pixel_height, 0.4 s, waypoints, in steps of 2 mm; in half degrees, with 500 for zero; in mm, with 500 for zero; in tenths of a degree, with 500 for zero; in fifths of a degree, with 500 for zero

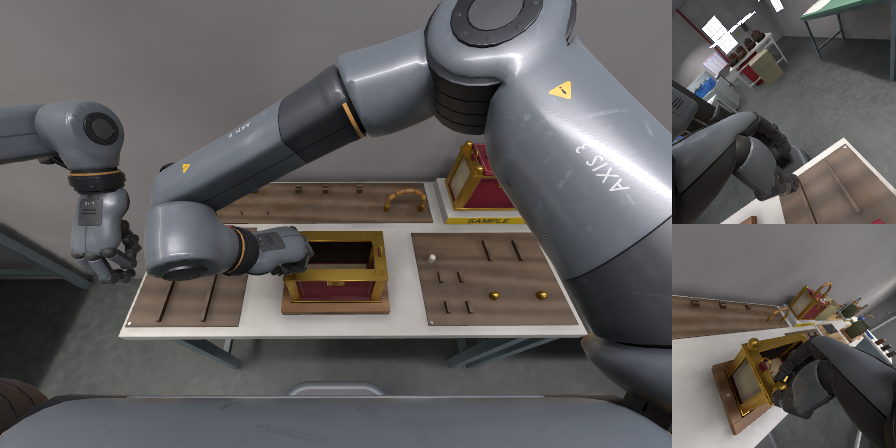R -91 461 229, 0 100 0, 84 0 54, 11, tips 17 33 123, 25 61 124, 6 60 124, -14 42 56. L -371 436 229, 0 100 1, -1 -1 100, 33, tips 16 -22 124, 26 -71 125, 6 -71 124, -13 -40 67. Base. Head 0 55. Camera 1405, 0 82 57, 100 0 0

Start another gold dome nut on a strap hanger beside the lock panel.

R286265470500500500489t502518494i499492497m500494497r500499500 L126258485500500500501t500500500i500500500m500500500r500500499 B500500500 E501500
